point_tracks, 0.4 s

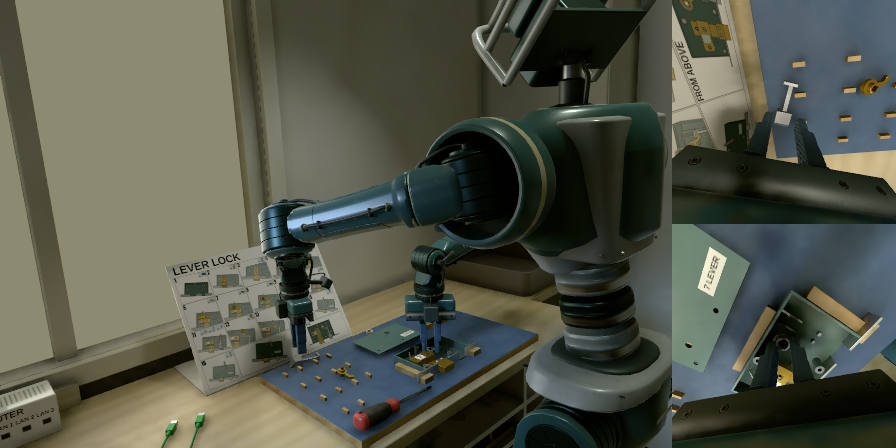R 221 285 1151, 7 98 19, 99 -5 -10, 17. L -85 280 1144, 6 98 19, 36 16 -92, 29. Base. Camera 550, -7 -98 -19
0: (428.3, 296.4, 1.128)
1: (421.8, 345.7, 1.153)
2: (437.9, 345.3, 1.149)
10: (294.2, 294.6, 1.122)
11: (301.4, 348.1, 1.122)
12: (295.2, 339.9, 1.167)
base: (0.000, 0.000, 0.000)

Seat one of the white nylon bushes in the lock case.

0: (428.3, 294.8, 1.128)
1: (423.5, 344.0, 1.152)
2: (436.1, 343.7, 1.149)
